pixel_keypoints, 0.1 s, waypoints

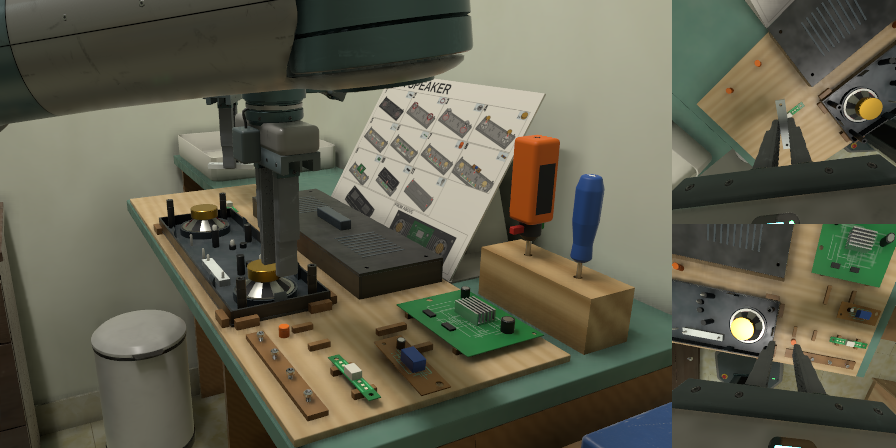R -68 41 746, 0 95 32, 49 28 -83, 32. L -208 -125 1251, 1 95 31, -9 31 -95, 15. Base. Camera 1167, -1 -95 -31

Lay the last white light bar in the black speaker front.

R483429385475580394496607385 L381322432381421436389417430 B500500500
